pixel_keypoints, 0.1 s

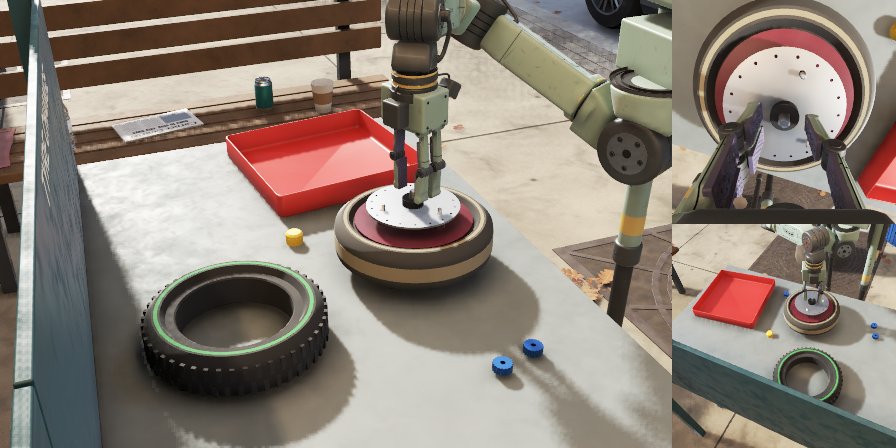R 114 -62 1173, 4 87 49, -65 -35 67, 42. Camera 1547, -4 -87 -49

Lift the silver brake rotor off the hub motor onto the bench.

R576335508590459507560439507
